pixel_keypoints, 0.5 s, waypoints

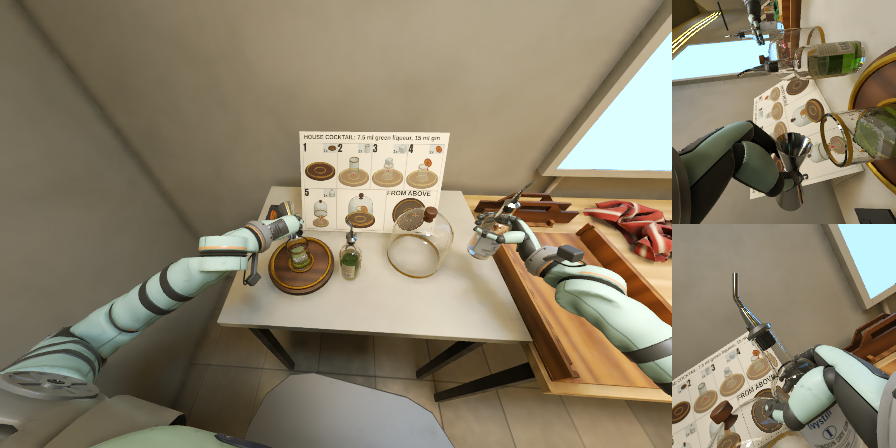R 327 -2 508, -83 -25 50, 53 -65 55, 20, tips 13 20 102, 17 55 103, 4 49 103. L -112 -5 561, -8 -18 98, -92 39 -1, 7, tips 14 -26 104, 13 -52 105, 6 -38 53. Base. Head 13 43. Camera 564, -2 -67 -74

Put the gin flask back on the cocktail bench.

R685554639626533638629523618t504533487i500483495m500488494 L449516501451498499458494498t501487496i502513496m500501501 B500500500 E500500
